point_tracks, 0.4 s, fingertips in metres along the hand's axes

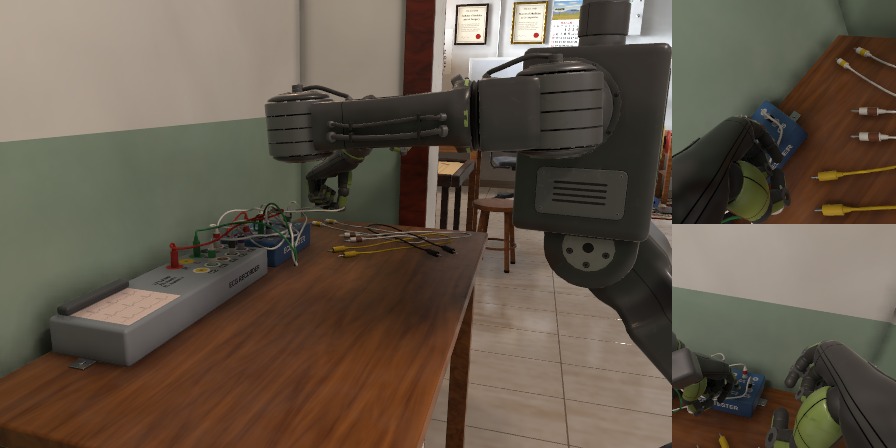R 101 -163 1218, -53 83 -18, -83 -47 30, 13, tips 17 27 106, 18 67 108, 6 44 74, -10 40 66, -22 39 60. L -6 -22 1145, 1 97 25, 78 15 -61, 0, tips 13 -46 103, 17 -68 108, 7 -43 75, -10 -40 66, -22 -39 59. Base. Camera 333, 1 -97 -23
0: (410.0, 103.7, 1.240)
1: (388.2, 150.8, 1.213)
2: (375.2, 144.3, 1.223)
3 thumb: (0.017, 0.027, 0.106)
4 index: (0.018, 0.067, 0.108)
5 middle: (0.006, 0.044, 0.074)
6 ring: (-0.010, 0.040, 0.066)
7 little: (-0.022, 0.039, 0.060)
10: (331.5, 153.2, 1.115)
11: (336.0, 212.9, 1.139)
12: (328.4, 211.6, 1.151)
13 thumb: (0.013, -0.046, 0.103)
14 index: (0.017, -0.068, 0.108)
15 middle: (0.007, -0.043, 0.075)
16 ring: (-0.010, -0.040, 0.066)
17 little: (-0.022, -0.039, 0.059)
base: (0.000, 0.000, 0.000)

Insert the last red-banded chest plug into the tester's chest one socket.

0: (412.7, 103.2, 1.238)
1: (390.8, 150.5, 1.211)
2: (377.7, 143.9, 1.221)
7 little: (-0.021, 0.039, 0.060)
10: (335.9, 159.8, 1.109)
11: (344.6, 220.1, 1.129)
12: (330.2, 217.6, 1.151)
13 thumb: (0.019, -0.022, 0.107)
14 index: (0.017, -0.066, 0.108)
15 middle: (0.007, -0.043, 0.074)
16 ring: (-0.010, -0.040, 0.067)
17 little: (-0.021, -0.039, 0.059)
base: (0.001, 0.000, 0.000)
